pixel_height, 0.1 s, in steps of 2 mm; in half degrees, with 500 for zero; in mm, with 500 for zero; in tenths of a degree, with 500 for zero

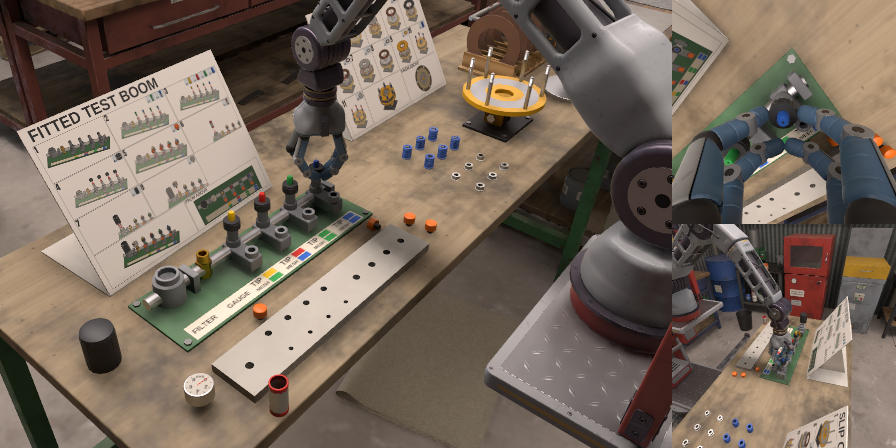R -11 678 1055, 0 100 -1, 98 0 21, 28, tips 18 -22 146, 18 22 146, -18 8 141, -18 -7 141. Base. Camera 1576, 2 61 79, 100 -3 0

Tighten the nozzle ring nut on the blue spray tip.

R321169449500441500511t500494500i500506500m500514504r500486504 B500500500
